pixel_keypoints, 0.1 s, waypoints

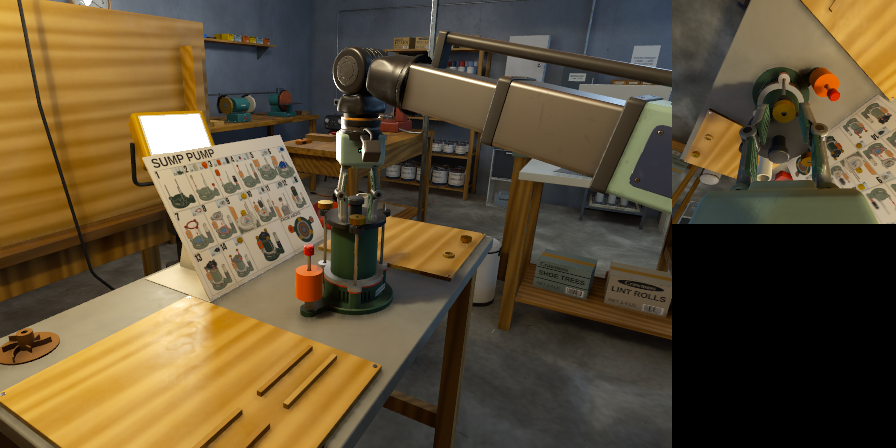R 37 -20 747, -2 95 32, -99 3 -16, 37. Base. Camera 406, 2 -95 -32

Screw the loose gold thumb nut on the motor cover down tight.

R523376500527481496514482504 B501500500
